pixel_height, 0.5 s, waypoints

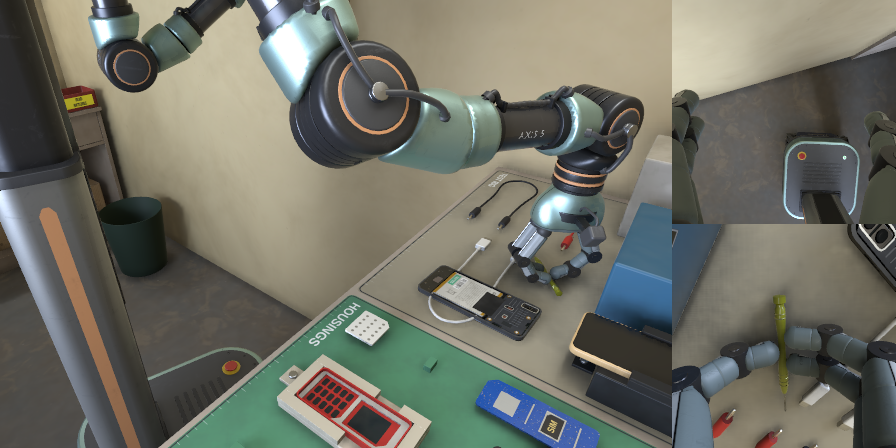R 307 396 516, 0 100 1, -100 0 -1, 4, tips 0 -12 130, 12 9 131, -12 9 132. L -97 238 1097, 31 93 20, 54 0 -84, 126, tips 0 75 145, 12 -74 147, -12 -74 147. Base. Camera 398, 0 51 86, 100 0 0

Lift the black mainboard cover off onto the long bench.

R546276002500500499519t500492500i500511500m500510499 L294073160 B500500500
